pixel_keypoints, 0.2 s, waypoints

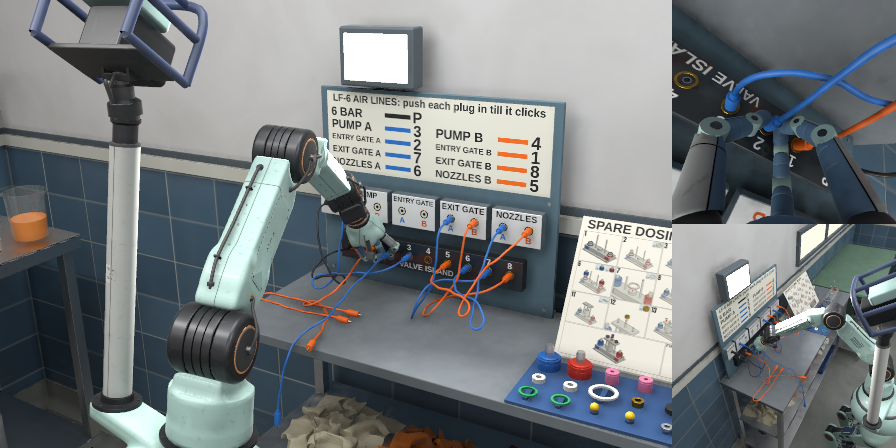R 110 77 1986, 38 59 71, -86 -4 50, 7, tips 0 -25 145, 2 -1 144, -7 -1 147. Base. Camera 1677, -3 -95 -32

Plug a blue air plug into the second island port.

R527502502552545500536543505t500521490i475488478m532487473 B500500500
